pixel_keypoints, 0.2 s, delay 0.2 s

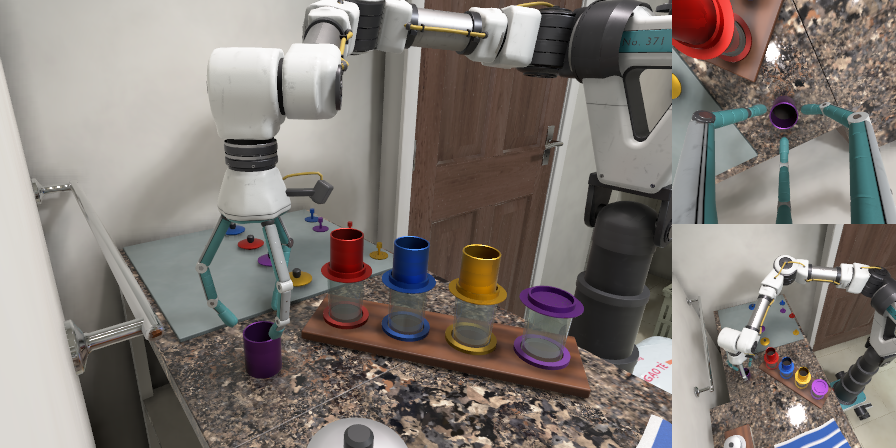R -99 122 577, -1 93 35, -41 32 -85, 61, tips 0 -37 199, 31 18 199, -32 19 199. Base. Camera 1310, 1 -94 -35

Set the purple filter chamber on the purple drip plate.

R421540517443637518407688513t500500500i499500500m500500500 B500500500
